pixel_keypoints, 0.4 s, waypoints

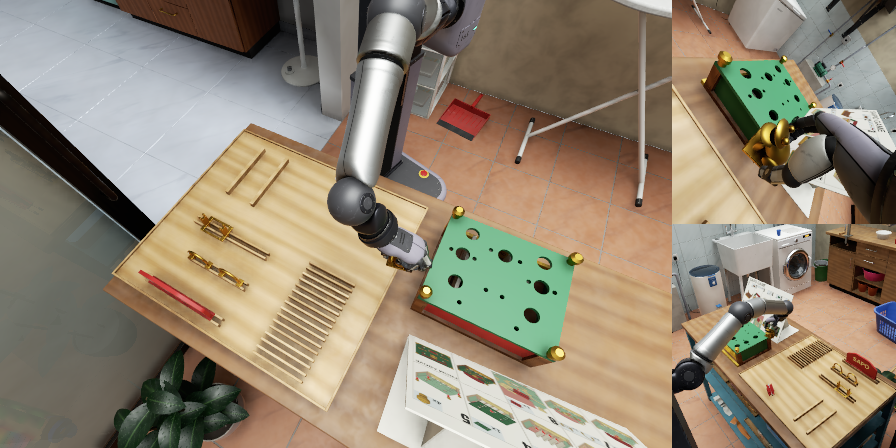R 123 66 627, 3 48 88, 95 25 -17, 41, tips 14 11 105, 20 65 105, 5 65 105, -9 36 47. Base. Camera 748, -3 -48 -88

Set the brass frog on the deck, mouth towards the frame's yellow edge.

R650526440613562451639576451t502521496i499489498m500489497r500500500 B500500500
